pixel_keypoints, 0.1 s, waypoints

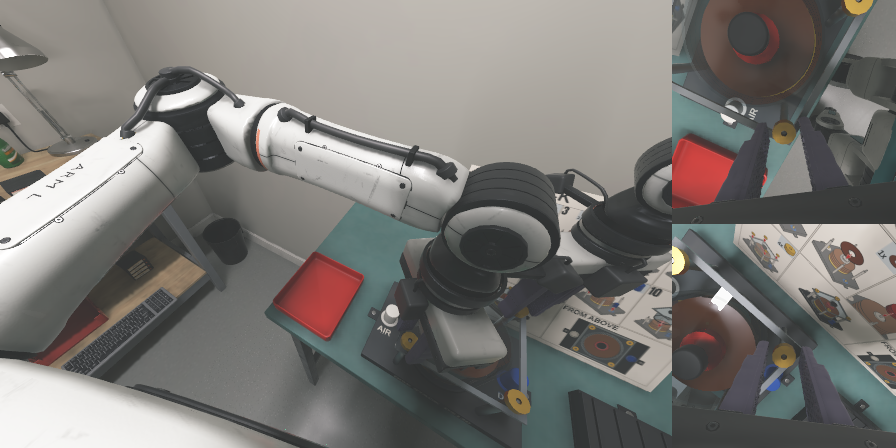R 311 140 376, 0 71 71, 100 -4 4, 35. L 113 177 342, 0 70 71, 9 71 -70, 35. Base. Head 15 45. Camera 1365, 0 -71 -71

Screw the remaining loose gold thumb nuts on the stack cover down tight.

R737561498673634477692611520 L597616504587696510560647493 B500500500 E497500
